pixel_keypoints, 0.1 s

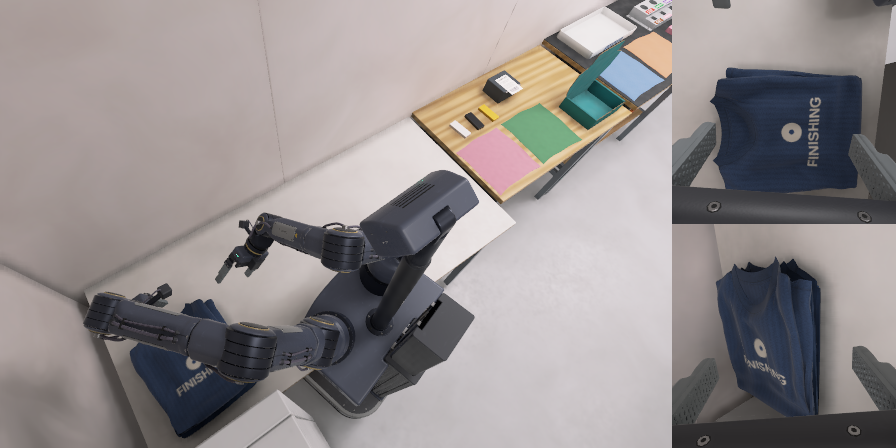R -321 163 1188, -58 71 40, 53 -4 85, 110. L -422 253 965, 17 33 93, 57 74 -37, 109. Base. Camera 1355, 4 -47 -88

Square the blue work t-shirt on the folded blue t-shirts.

done
